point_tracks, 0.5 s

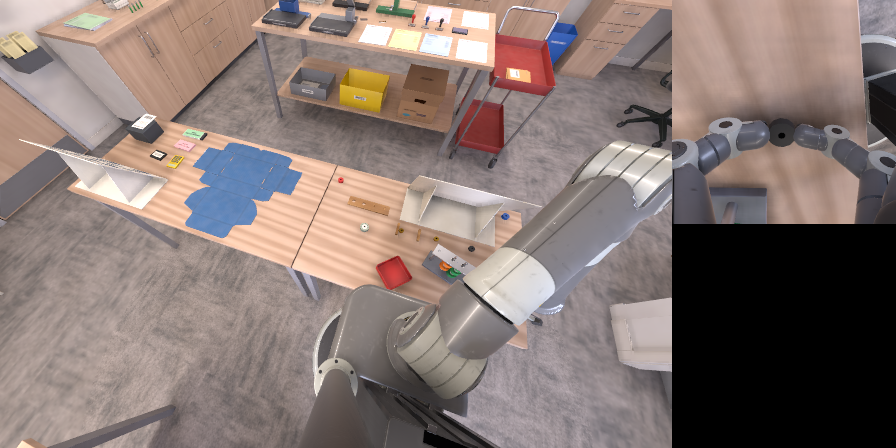R 560 330 861, -2 49 87, -62 67 -40, 20, tips 0 -25 158, 30 123 158, 0 19 159, -30 123 158. Base. Camera 1722, 0 -48 -88
0: (503.4, 304.2, 0.757)
1: (484.4, 305.6, 0.869)
2: (480.5, 314.4, 0.853)
3: (0.000, -0.025, 0.158)
4: (0.030, 0.123, 0.158)
5: (0.000, 0.019, 0.159)
6: (-0.030, 0.123, 0.158)
base: (0.000, 0.000, 0.000)

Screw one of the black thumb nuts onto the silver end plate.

0: (516.6, 296.0, 0.696)
1: (493.4, 300.4, 0.805)
2: (491.8, 306.3, 0.795)
3: (0.000, -0.010, 0.151)
4: (0.030, 0.108, 0.170)
5: (0.000, -0.001, 0.149)
6: (-0.030, 0.108, 0.170)
base: (0.000, 0.000, -0.001)
